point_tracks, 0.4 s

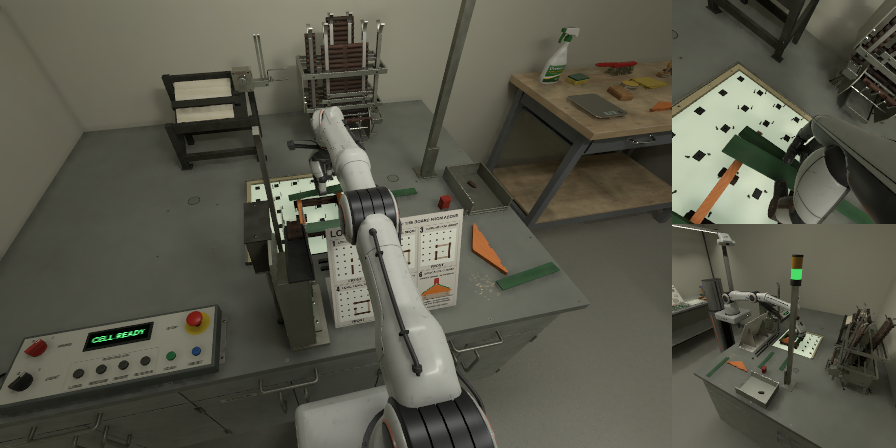R -57 -111 1123, 4 89 45, -20 -44 88, 15, tips 24 40 155, 25 89 156, 9 63 93, -14 60 82, -31 59 75. Base. Head -12 47. Camera 1642, 0 -68 -73
0: (316.8, 158.9, 1.069)
1: (319.8, 193.6, 1.108)
2: (318.3, 190.3, 1.138)
3: (0.024, 0.040, 0.155)
4: (0.025, 0.089, 0.156)
5: (0.009, 0.063, 0.093)
6: (-0.014, 0.060, 0.082)
7: (-0.031, 0.059, 0.075)
base: (0.000, 0.000, 0.000)
head: (-0.208, 0.821)

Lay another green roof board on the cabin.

0: (317.2, 162.9, 1.082)
1: (319.7, 196.3, 1.127)
2: (318.9, 194.3, 1.145)
3: (0.025, 0.048, 0.152)
4: (0.025, 0.084, 0.154)
5: (0.009, 0.064, 0.091)
6: (-0.015, 0.060, 0.080)
7: (-0.031, 0.059, 0.073)
head: (-0.205, 0.819)
